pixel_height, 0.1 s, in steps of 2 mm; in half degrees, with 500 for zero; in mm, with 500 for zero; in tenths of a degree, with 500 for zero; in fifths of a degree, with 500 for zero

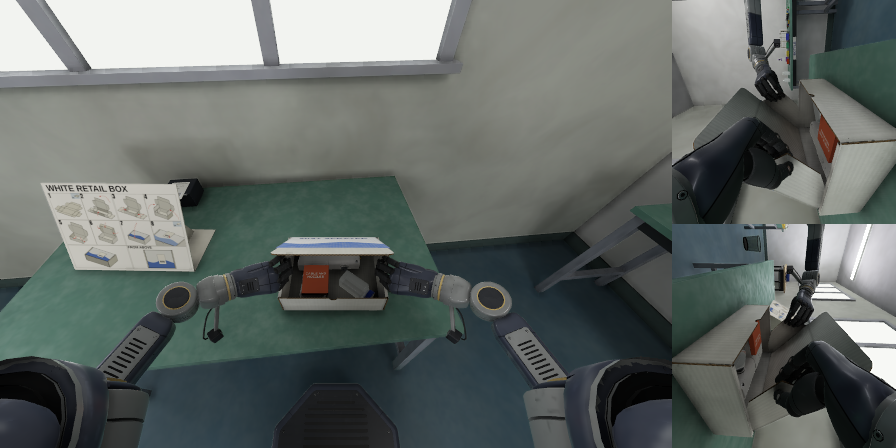R 133 537 311, -30 56 77, -95 -25 -19, 7, tips 13 34 124, 20 54 125, 4 56 124, -13 59 120, -26 59 111. L -143 534 314, 30 54 79, -95 24 19, 0, tips 14 -39 123, 20 -52 125, 4 -53 124, -12 -57 120, -27 -55 110. Base. Head 0 48. Camera 1452, 0 74 67, 100 0 0

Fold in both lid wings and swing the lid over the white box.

R386271460496499499531t502480500i500518500m500515500r500515501l498525497 L282269456497500499500t506484494i500510496m500501499r500500500l497505498 B500500500
